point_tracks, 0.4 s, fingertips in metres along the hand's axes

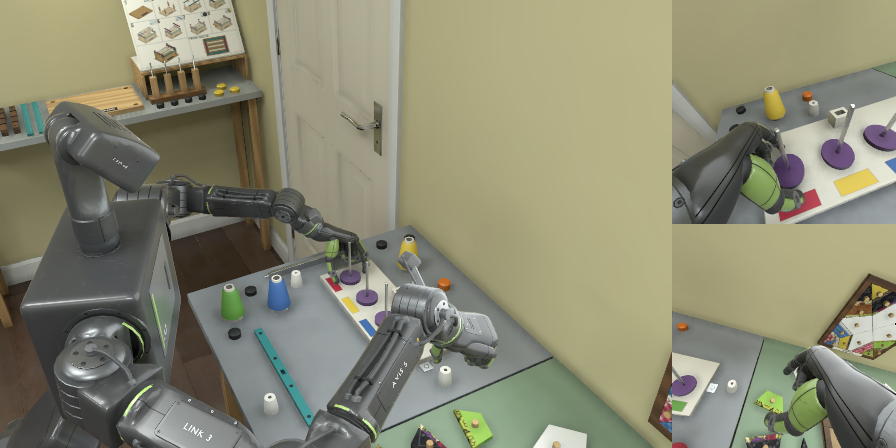R 207 215 1089, -5 63 77, 97 -15 18, 41, tips 15 9 125, 15 86 126, 6 44 74, -10 40 66, -21 39 59. L 35 117 1546, 24 96 16, -88 28 -38, 43, tips 16 -7 124, 15 -85 125, 6 -44 67, -10 -41 60, -22 -40 54. Base. Camera 978, -3 -84 -55
0: (473.8, 314.2, 0.996)
1: (441.5, 355.2, 1.084)
2: (475.7, 348.4, 1.095)
3 thumb: (0.015, 0.009, 0.125)
4 index: (0.015, 0.086, 0.126)
5 middle: (0.006, 0.044, 0.074)
6 ring: (-0.010, 0.040, 0.066)
7 little: (-0.021, 0.039, 0.059)
10: (337.7, 223.7, 1.527)
11: (338.1, 276.3, 1.534)
12: (361.1, 268.2, 1.558)
13 thumb: (0.016, -0.007, 0.124)
14 index: (0.015, -0.085, 0.125)
15 middle: (0.006, -0.044, 0.067)
16 ring: (-0.010, -0.041, 0.060)
17 little: (-0.022, -0.040, 0.054)
base: (0.000, 0.000, 0.000)

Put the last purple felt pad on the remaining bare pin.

0: (473.9, 314.2, 0.996)
1: (441.5, 355.2, 1.083)
2: (475.8, 348.4, 1.094)
4 index: (0.014, 0.085, 0.126)
10: (337.5, 218.3, 1.519)
11: (338.2, 271.0, 1.527)
12: (360.2, 263.4, 1.549)
13 thumb: (0.015, -0.012, 0.124)
14 index: (0.015, -0.082, 0.125)
15 middle: (0.006, -0.044, 0.075)
16 ring: (-0.010, -0.040, 0.065)
17 little: (-0.021, -0.039, 0.060)
